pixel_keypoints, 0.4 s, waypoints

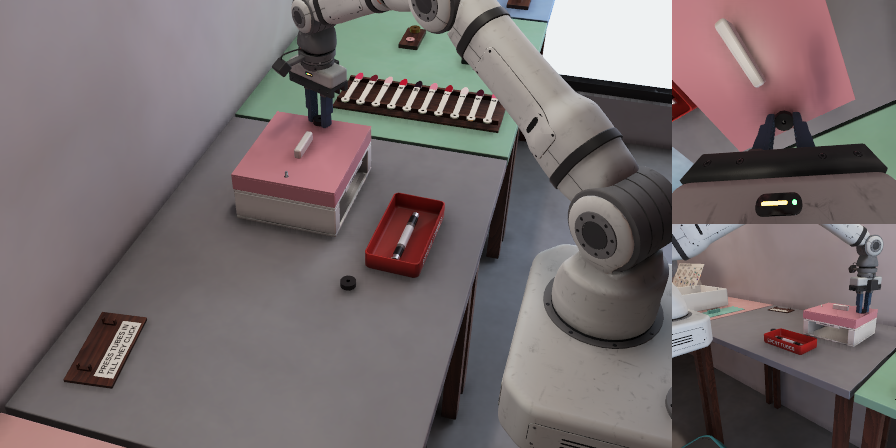R -32 -209 1643, 2 78 63, -74 -41 54, 25. Base. Camera 992, -2 -78 -63

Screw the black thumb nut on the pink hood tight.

R481259500484344503482337497 B500500500
